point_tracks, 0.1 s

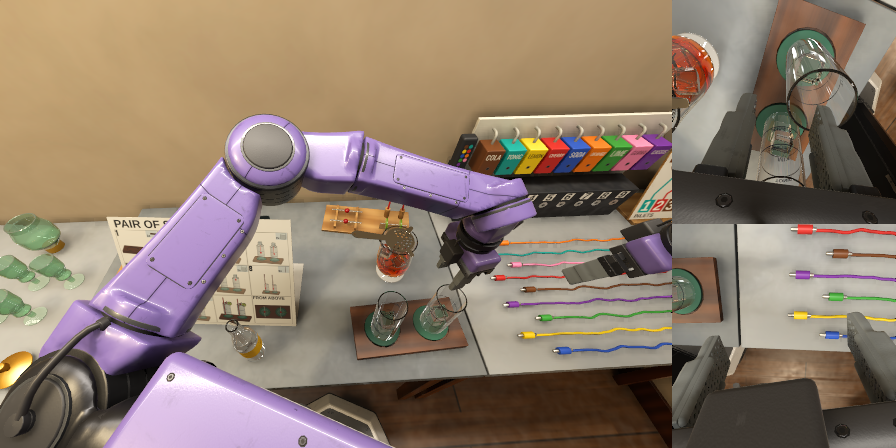R 472 81 473, -7 41 91, 97 -20 16, 94. L 242 105 552, 0 63 78, 24 75 -61, 42. Base. Head 20 51. Camera 1537, 0 -63 -78
0: (679.8, 245.5, 0.364)
1: (569.9, 275.0, 0.464)
2: (620.5, 260.6, 0.482)
10: (473.0, 239.4, 0.459)
11: (457.5, 285.8, 0.533)
12: (442.5, 260.2, 0.571)
base: (0.000, 0.000, 0.000)
head: (0.348, 0.889)

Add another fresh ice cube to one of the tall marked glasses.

0: (678.8, 245.0, 0.365)
1: (569.4, 274.6, 0.464)
2: (620.0, 260.2, 0.483)
10: (444.6, 211.4, 0.491)
11: (437.0, 257.6, 0.567)
12: (417.7, 237.4, 0.601)
head: (0.346, 0.889)
